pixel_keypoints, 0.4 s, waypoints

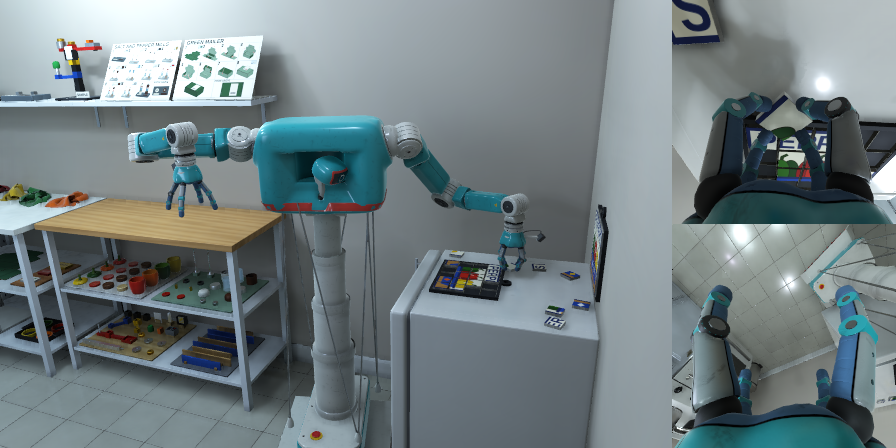R -431 -53 1569, 4 95 31, 99 0 -15, 126, tips 0 -73 123, 72 0 123, 0 72 123, -72 0 123. L 596 141 1785, 4 95 31, 46 25 -85, 40, tips 0 26 123, 26 0 123, 0 -27 123, -27 0 123. Base. Camera 756, -4 -95 -31

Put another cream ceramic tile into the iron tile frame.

R351413500i500500500r500500500 L650504529655554537642551520t500490496i483500494m500514495r516500494 B500500500
